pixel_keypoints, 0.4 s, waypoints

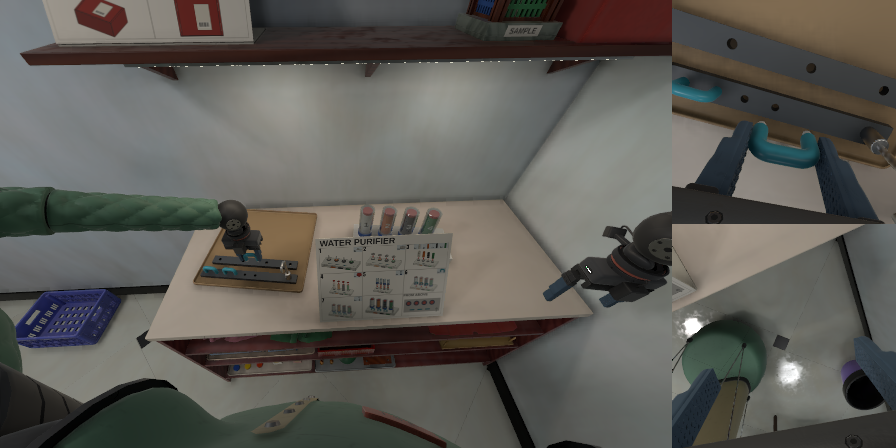R 541 165 530, 0 68 73, 99 9 -8, 110. L -298 116 832, 0 68 74, 100 1 -1, 51. Base. Head 7 47. Camera 818, 0 -68 -74

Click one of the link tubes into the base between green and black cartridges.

R788565503 L444483490460519493442520487 B500500500
